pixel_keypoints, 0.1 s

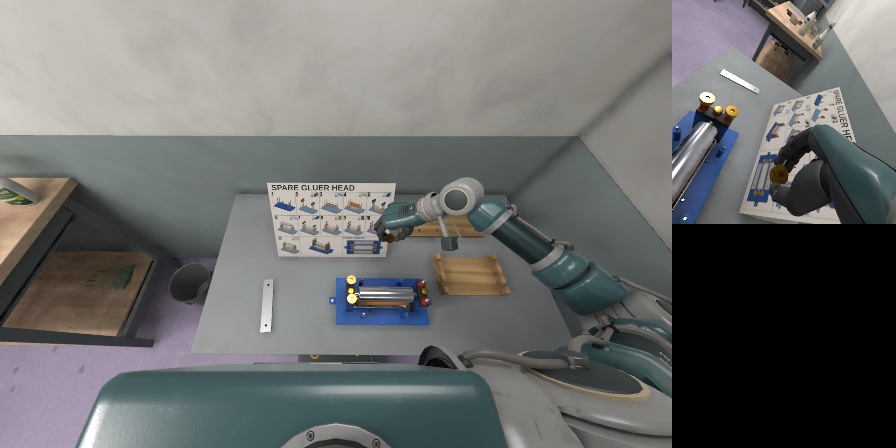R 154 37 634, 0 50 87, -98 -16 9, 20, tips 15 29 124, 24 64 125, 6 63 125, -10 42 59, -21 41 54. Base. Head 0 60. Camera 796, 0 -50 -86

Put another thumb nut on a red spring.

R551505456547537465538536460t501507498i499496499m500498499r500499502l501500500 B500500500
